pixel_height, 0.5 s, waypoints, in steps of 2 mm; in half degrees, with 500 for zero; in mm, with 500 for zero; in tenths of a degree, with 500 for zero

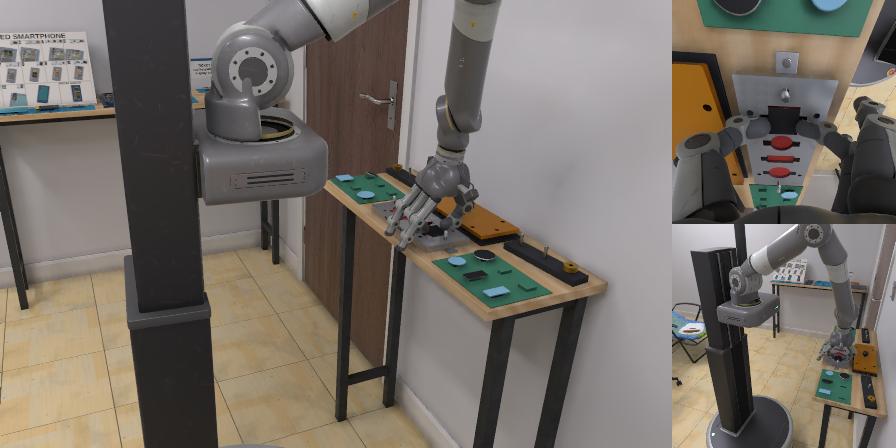R 235 555 1242, -7 99 14, -91 -1 -42, 31, tips 0 -29 158, 30 99 175, 0 26 161, -30 94 176. Base. Camera 1427, 1 40 91, 100 -3 0

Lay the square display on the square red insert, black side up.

R434229436500500500485t500505498m500493497r500500500 B500500500
